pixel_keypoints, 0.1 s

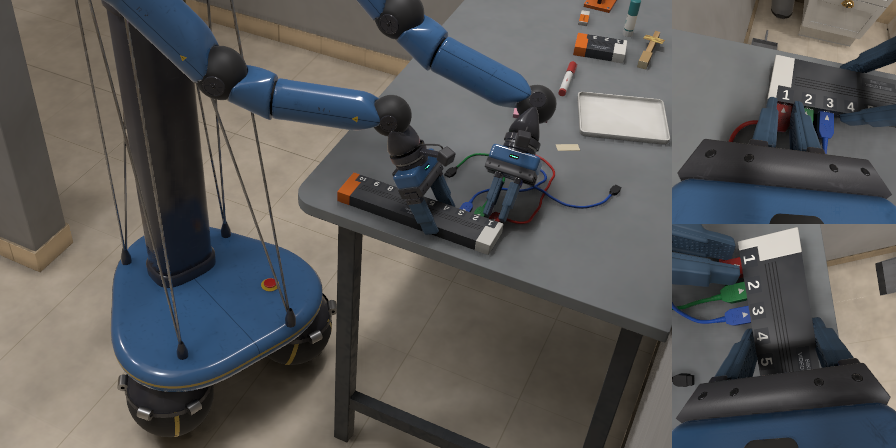R 196 -16 1762, 43 81 40, -48 58 -66, 70. L 305 -23 1757, -36 93 -7, -89 -32 34, 20. Base. Camera 1174, 1 -75 -66

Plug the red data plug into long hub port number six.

R576412501608474498590508502 L681391503652474502667482504 B500500500
